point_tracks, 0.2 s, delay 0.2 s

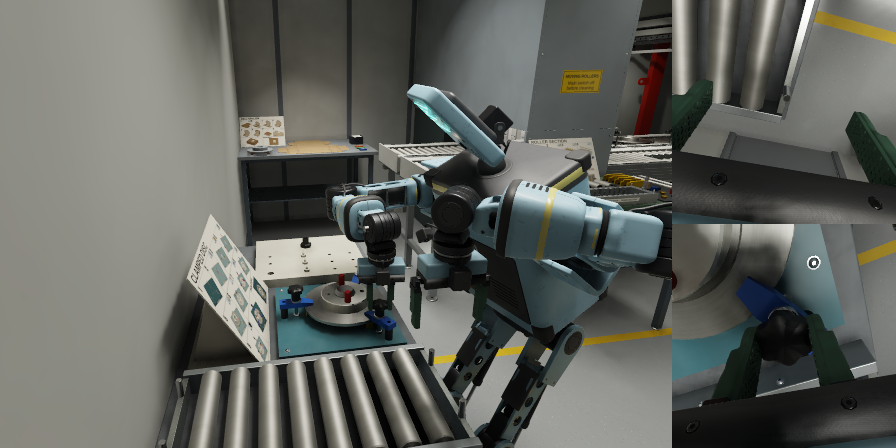R 110 202 1044, 1 94 34, 100 -2 2, 37. L 204 171 766, 2 94 34, 98 -8 16, 110. Base. Camera 622, -1 -94 -34
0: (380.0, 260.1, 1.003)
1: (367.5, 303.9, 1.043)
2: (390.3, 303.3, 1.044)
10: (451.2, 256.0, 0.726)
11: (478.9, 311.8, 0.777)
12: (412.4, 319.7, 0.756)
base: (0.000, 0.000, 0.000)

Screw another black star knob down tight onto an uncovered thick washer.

0: (380.0, 260.2, 1.002)
1: (372.1, 300.7, 1.057)
2: (385.8, 307.1, 1.028)
10: (451.1, 256.1, 0.726)
11: (478.8, 311.9, 0.777)
12: (412.4, 319.8, 0.756)
